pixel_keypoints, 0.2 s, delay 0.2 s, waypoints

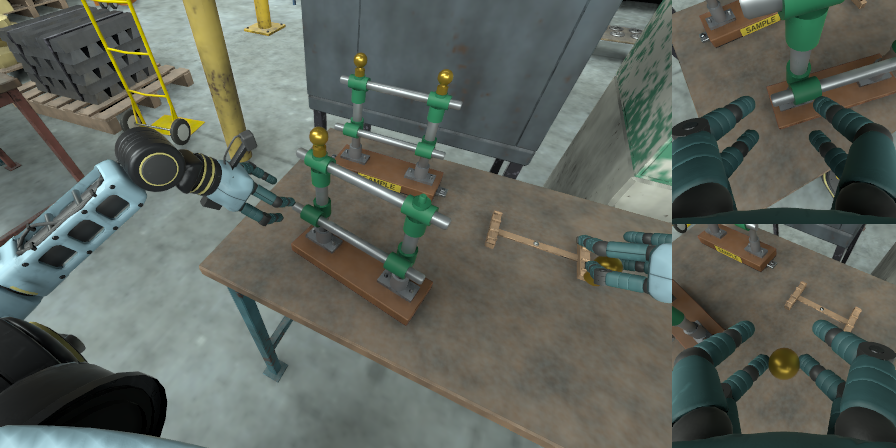R 375 39 431, -6 -13 99, 100 -7 5, 51, tips 19 -34 131, 19 34 131, -19 21 130, -19 -22 130. L -116 -49 588, 56 16 81, 57 64 -52, 51, tips 19 34 131, 19 -34 131, -19 -33 131, -19 34 131. Base. Camera 610, 0 -66 -75

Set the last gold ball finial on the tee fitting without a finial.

R818498457683498441720476474t500500500i500500500m500484494r500516494 L382433499447478497428442502t500500500i500500500m500500500r500500500 B500500500
